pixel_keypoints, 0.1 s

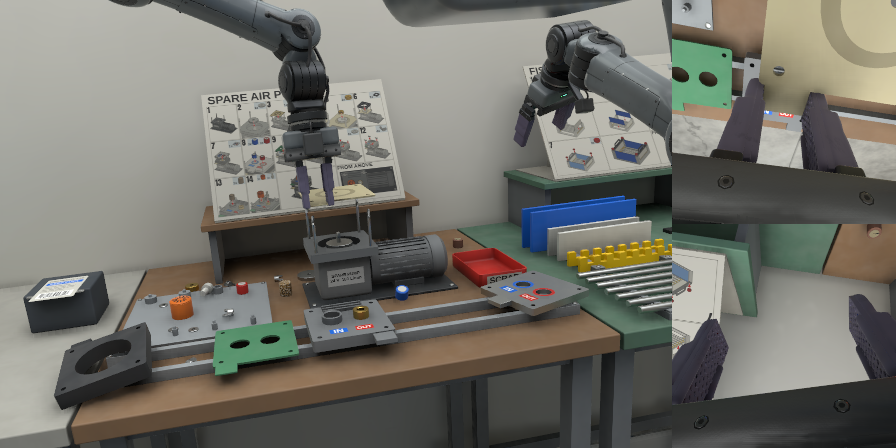R 426 -196 1168, 2 62 78, -88 39 -28, 94. L -32 -42 987, 13 99 8, 98 -14 14, 31. Base. Camera 1268, -9 -97 -24

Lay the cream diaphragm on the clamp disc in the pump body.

R718288500 L472367503486467502475469506 B500500500
